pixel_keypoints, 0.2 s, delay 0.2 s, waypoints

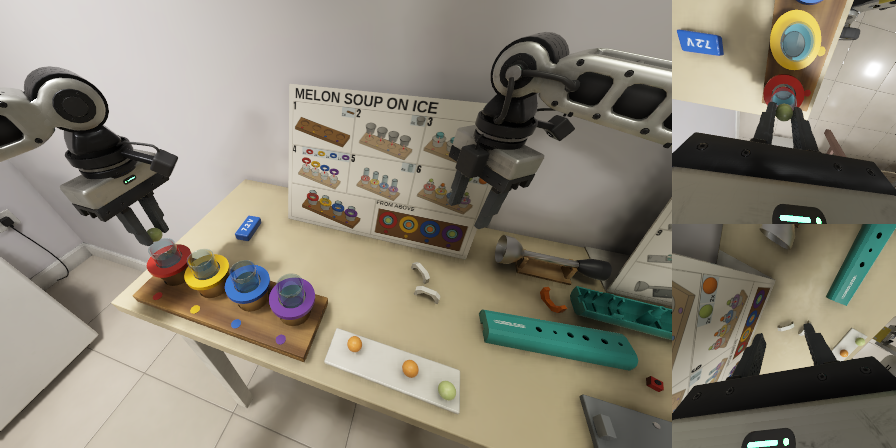R 222 -25 445, 1 74 67, 35 62 -70, 54. L -307 13 446, 1 75 67, -33 63 -70, 23. Base. Head 10 42. Camera 443, 0 -74 -67

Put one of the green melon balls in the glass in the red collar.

R660374498616458499647497499 L278420508309525511327502503 B500500500 E503500
